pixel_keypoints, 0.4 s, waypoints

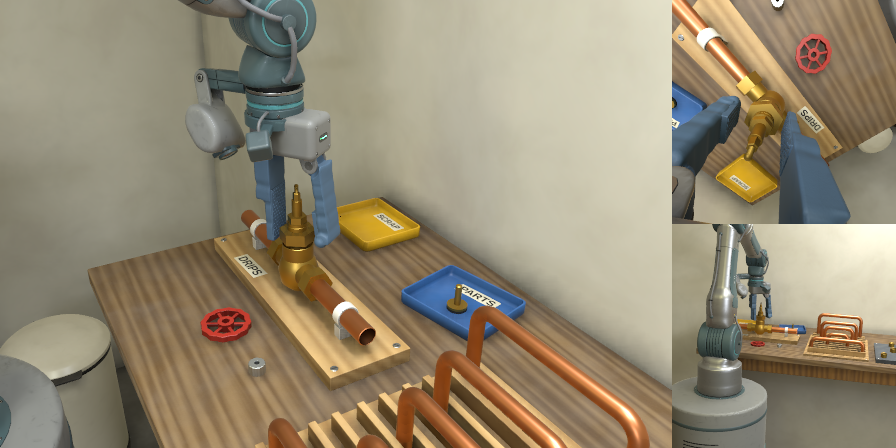R -67 4 786, 0 89 46, -90 -20 40, 53. Camera 458, 0 -89 -46

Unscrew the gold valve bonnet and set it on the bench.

R460359513465518490461477534
